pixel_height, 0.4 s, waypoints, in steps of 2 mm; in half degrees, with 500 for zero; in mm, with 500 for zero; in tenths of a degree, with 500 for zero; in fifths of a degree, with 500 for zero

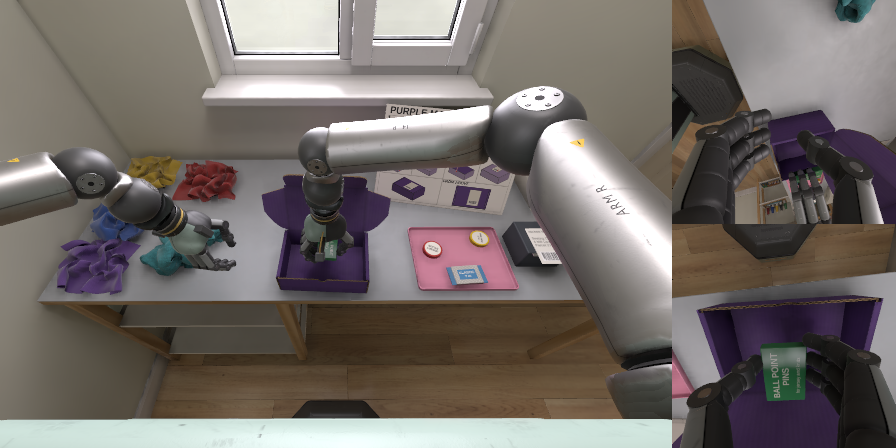R -22 602 383, 0 100 3, -100 0 3, 45, tips 0 -32 145, 23 29 146, 0 31 146, -23 31 146. L -258 573 361, 35 93 15, 20 -23 95, 29, tips 0 24 145, 23 -23 147, 0 -23 147, -23 -23 147. Base. Head 0 52. Camera 1482, 0 79 61, 100 0 0

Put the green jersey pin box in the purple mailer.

R310257418500500500486t500510498i500496500m500493499r500494499 L226251455500500500499t500500500i500500500m500500500r500500500 B500500500 E499499
